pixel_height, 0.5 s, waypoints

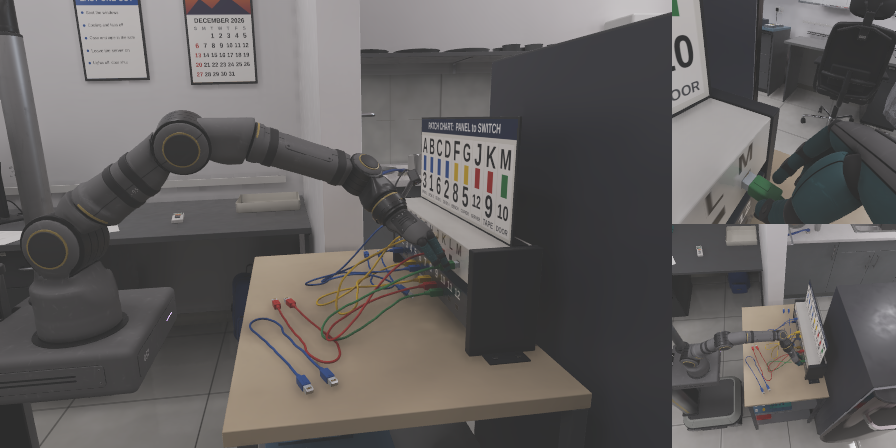R 176 248 732, 59 81 7, 12 0 -99, 10, tips 13 22 105, 13 54 106, 5 36 62. Base. Camera 394, -1 23 97, 100 3 0

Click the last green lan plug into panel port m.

R442263144504499500490t502521493i503480492m500500498
